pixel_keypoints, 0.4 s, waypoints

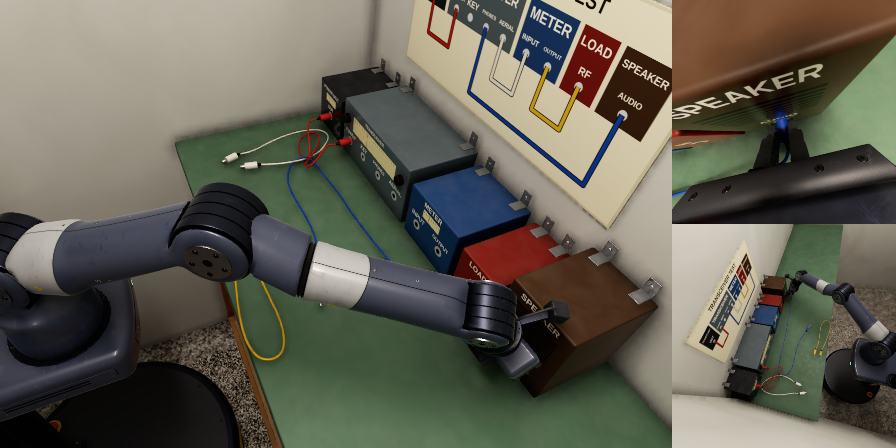R 282 209 749, 43 44 79, 43 67 -61, 16. Base. Camera 730, 4 -70 -72

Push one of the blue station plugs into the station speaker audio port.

R660663502669682494678697506 B500500500
